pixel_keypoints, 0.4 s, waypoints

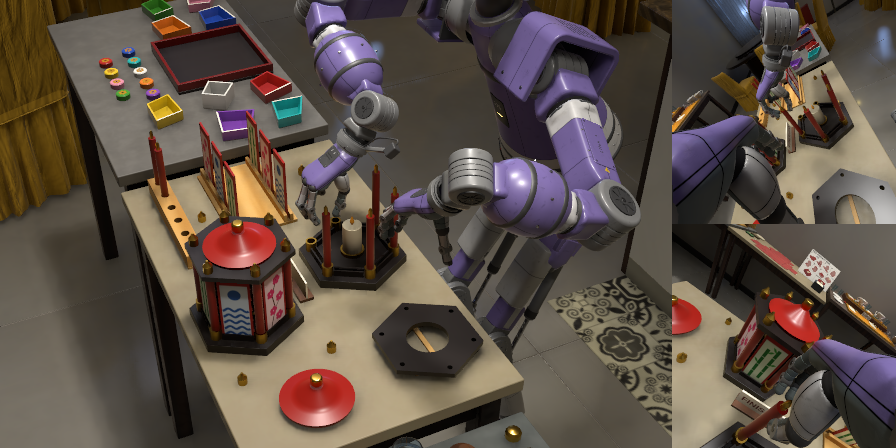R -20 -19 1881, -1 79 62, -92 24 -32, 29, tips 15 25 124, 24 68 126, 6 69 126, -10 40 65. L 143 32 1660, 2 79 61, 69 43 -58, 96, tips 15 12 123, 21 -106 124, 4 -106 125, -13 -107 122. Base. Camera 1270, -2 -79 -61

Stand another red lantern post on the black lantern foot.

R463362500t500500500i500500500m500500500r500500501 L586441500 B500500500
